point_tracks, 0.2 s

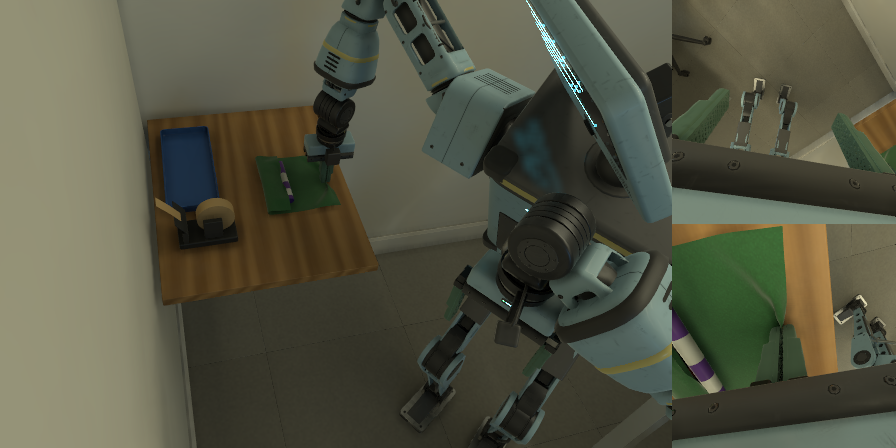R -27 -117 1377, -11 66 74, 96 -12 25, 2. L 204 150 736, -10 66 75, -76 -53 37, 110. Base. Camera 963, 10 -66 -74
0: (329.2, 137.8, 1.288)
1: (319.9, 175.9, 1.374)
2: (328.3, 175.0, 1.379)
10: (521.2, 283.8, 0.647)
11: (448.4, 307.4, 0.761)
12: (533.6, 367.3, 0.712)
base: (0.000, 0.000, 0.000)

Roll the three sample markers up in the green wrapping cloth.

0: (328.3, 135.8, 1.283)
1: (319.9, 174.1, 1.370)
2: (327.8, 173.2, 1.375)
10: (520.5, 283.2, 0.647)
11: (447.9, 306.9, 0.761)
12: (533.1, 366.8, 0.713)
